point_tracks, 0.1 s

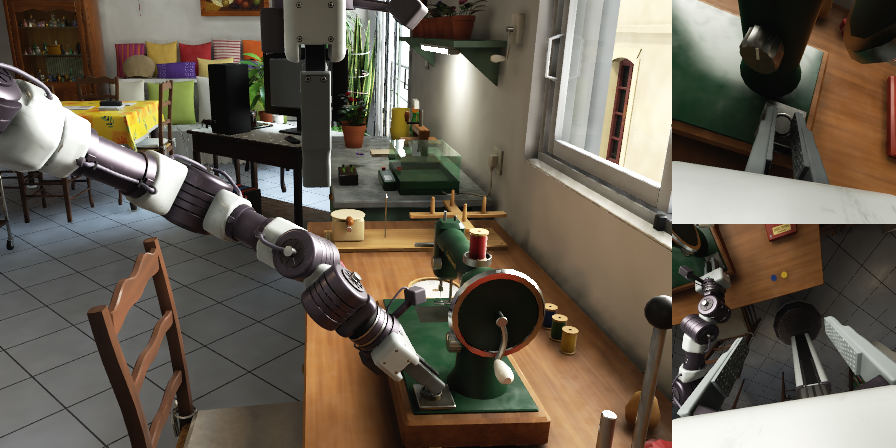R -18 -61 540, 0 95 31, 4 31 -95, 104. L 156 247 904, 70 63 33, 16 31 -94, 19. Camera 594, 0 -95 -31
0: (313.3, 17.7, 0.502)
1: (314.4, 144.2, 0.598)
2: (315.6, 172.3, 0.481)
10: (384.0, 339.4, 0.865)
11: (440.9, 391.4, 0.886)
12: (432.8, 377.0, 0.922)

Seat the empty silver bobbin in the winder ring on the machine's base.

0: (314.1, 18.1, 0.502)
1: (315.1, 144.5, 0.598)
2: (316.4, 172.9, 0.481)
10: (384.1, 339.6, 0.865)
11: (442.6, 394.6, 0.879)
12: (431.4, 374.5, 0.929)
